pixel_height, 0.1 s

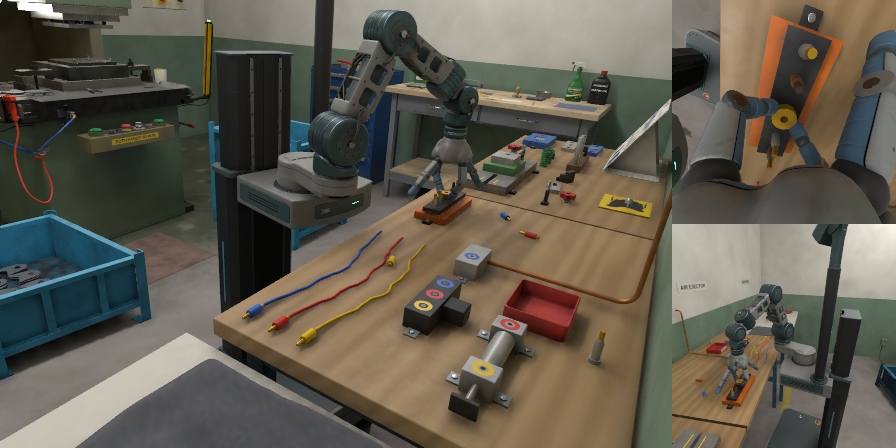R 339 432 1293, 0 100 0, 45 0 -89, 26, tips 0 -23 156, 120 0 142, 0 22 156, -121 0 141. Base. Camera 492, 2 39 92, 100 -5 0

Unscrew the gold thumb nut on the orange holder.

R445191060500442500485t500516492i493500505m500475486r507500505 B500500500
